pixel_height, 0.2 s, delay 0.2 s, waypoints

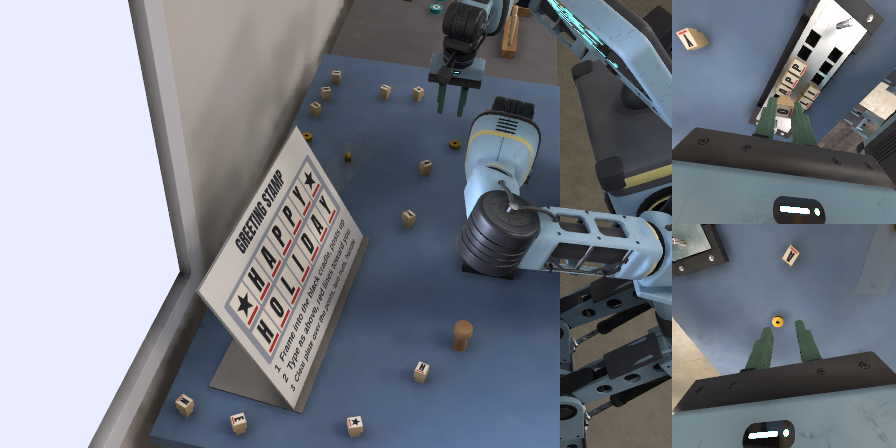R 273 904 1311, 0 100 0, -97 0 24, 32. L 323 941 1036, -1 100 1, 100 1 7, 21. Base. Camera 1033, 2 69 72, 100 -2 0

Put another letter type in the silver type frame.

R450108128500498500500 L506219077499533499489 B500500500
